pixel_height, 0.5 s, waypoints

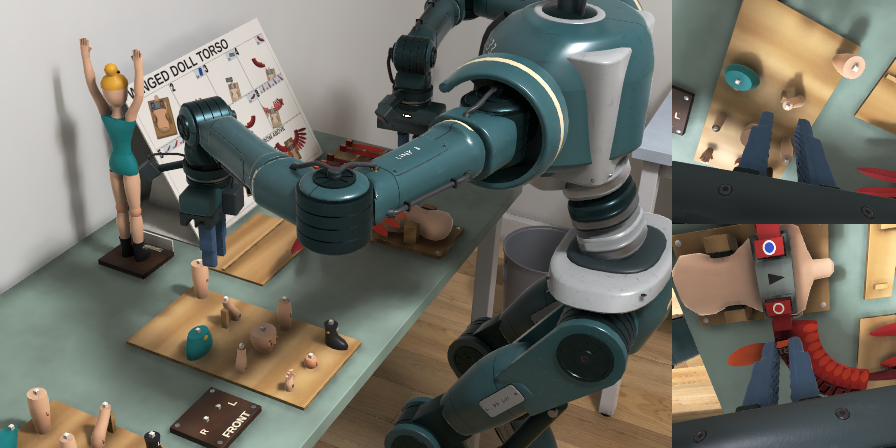R 136 808 1590, 1 100 0, -92 1 40, 11. L -172 770 1233, 0 100 0, 29 0 96, 22. Base. Camera 909, 0 50 86, 100 -1 0

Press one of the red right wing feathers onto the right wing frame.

R408169093500499499494 L213252140500500501500 B500500500
